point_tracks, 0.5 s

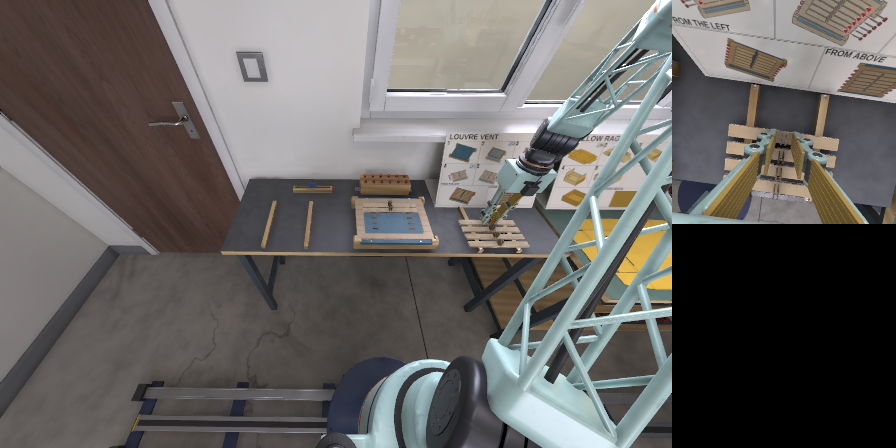R 606 -25 876, 0 64 77, 100 1 0, 30. Base. Head 0 50. Camera 707, 0 -64 -77
0: (508.1, 193.9, 0.784)
1: (483.4, 216.6, 0.876)
2: (496.2, 216.7, 0.876)
base: (0.000, 0.000, 0.000)
head: (0.000, 0.877)

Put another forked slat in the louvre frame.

0: (507.8, 194.2, 0.785)
1: (487.0, 216.8, 0.878)
2: (492.3, 216.8, 0.877)
